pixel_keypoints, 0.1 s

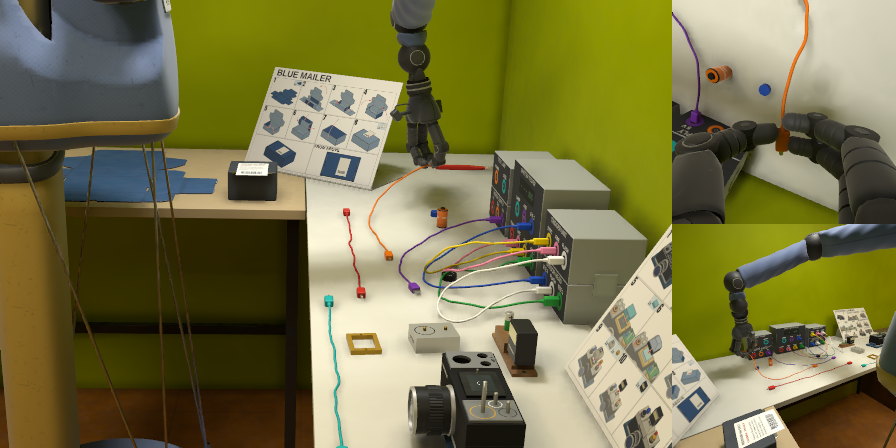R 231 -140 2172, 18 96 23, -38 -15 91, 6, tips 0 -17 159, 15 7 160, -15 15 161. Base. Camera 640, 3 -95 -31

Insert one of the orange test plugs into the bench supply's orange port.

R600362499607436496604435494t500516491i500487493m500486493 B500500500
